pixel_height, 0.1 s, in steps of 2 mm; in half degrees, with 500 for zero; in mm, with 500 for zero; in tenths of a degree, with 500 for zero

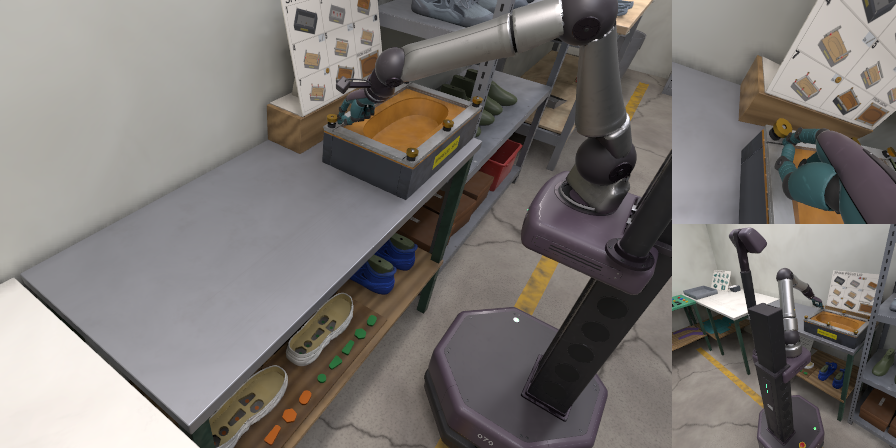R 85 559 1037, 1 100 0, -40 0 92, 0, tips 33 78 95, 28 110 121, 5 40 64, -10 38 58, -22 38 54. Base. Camera 1509, 4 64 77, 100 -7 0

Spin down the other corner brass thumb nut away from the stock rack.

R348132475500500500500t500500500i501500500m500500500r500500501l500500500 B500500500
